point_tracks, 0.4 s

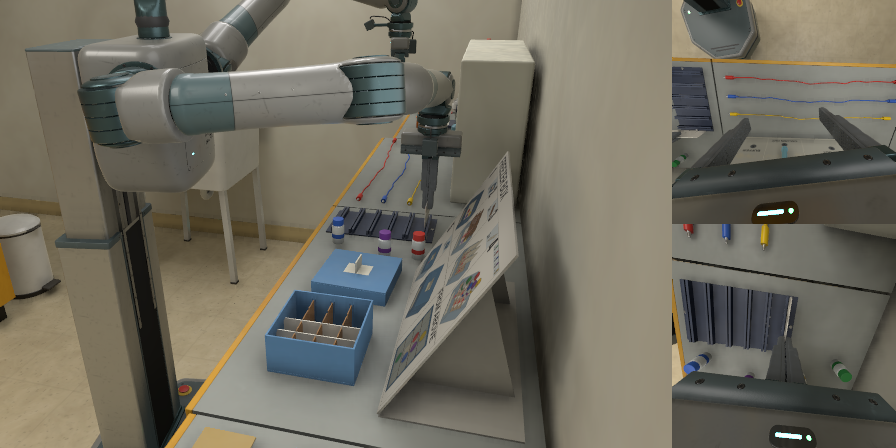R 211 -49 1251, 1 92 40, 97 10 -24, 0. L 175 -358 1549, 0 92 40, 8 -40 91, 128. Base. Camera 539, -1 -92 -40
0: (430.1, 150.9, 1.202)
1: (422.4, 201.2, 1.253)
2: (431.3, 202.0, 1.248)
10: (398.3, 52.9, 1.501)
11: (396.0, 92.1, 1.617)
12: (397.0, 102.0, 1.482)
base: (0.000, 0.000, 0.000)

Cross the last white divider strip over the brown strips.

0: (421.1, 131.9, 1.124)
1: (413.2, 186.8, 1.172)
2: (422.7, 186.9, 1.171)
10: (398.1, 52.8, 1.501)
11: (395.9, 92.1, 1.617)
12: (396.9, 102.0, 1.482)
